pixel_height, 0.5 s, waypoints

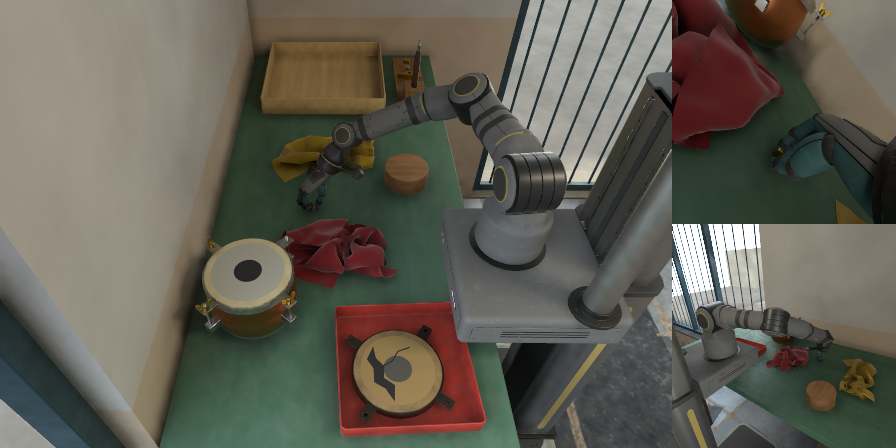R -63 933 946, 0 100 0, -90 0 -44, 4, tips 13 32 104, 18 47 105, 3 50 105. Base. Camera 945, 0 73 69, 100 0 0

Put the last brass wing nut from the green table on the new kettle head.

R310196066500500500496t501511496i500495498m501495498 B500500500
